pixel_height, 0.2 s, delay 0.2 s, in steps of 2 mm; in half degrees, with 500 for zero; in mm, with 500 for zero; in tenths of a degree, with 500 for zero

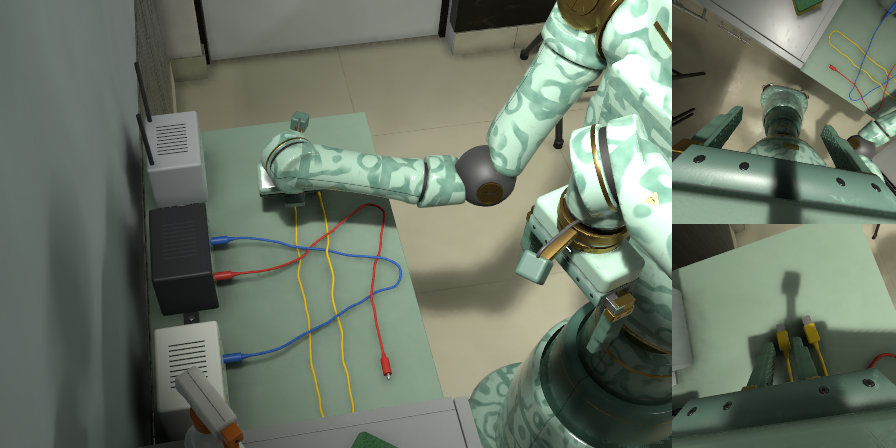R -75 1088 927, -4 87 50, 99 -1 11, 26. L 240 742 480, 0 100 0, -46 0 89, 110. Base. Camera 1893, 0 79 62, 100 0 0

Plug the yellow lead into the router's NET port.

R292189397500500500500 L562296576 B500500500
